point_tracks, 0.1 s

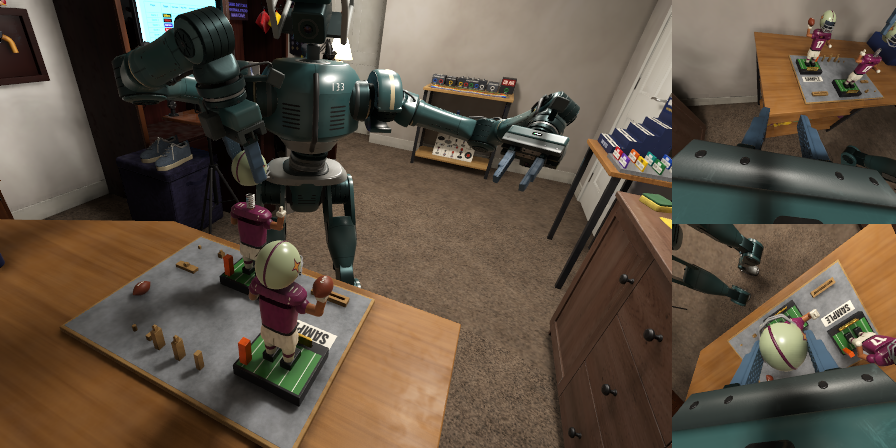R -152 -96 594, 12 75 65, 68 42 -60, 55. L 344 -87 670, -62 74 -27, -72 -39 57, 40. Base. Camera 1306, 7 -86 -51
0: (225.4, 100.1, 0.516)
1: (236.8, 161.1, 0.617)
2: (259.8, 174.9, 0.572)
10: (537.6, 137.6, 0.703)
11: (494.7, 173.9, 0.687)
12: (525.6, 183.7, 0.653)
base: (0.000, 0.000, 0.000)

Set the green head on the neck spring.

0: (226.5, 108.0, 0.524)
1: (238.0, 167.8, 0.621)
2: (258.9, 179.7, 0.584)
10: (537.7, 137.5, 0.702)
11: (494.7, 173.8, 0.687)
12: (525.6, 183.6, 0.653)
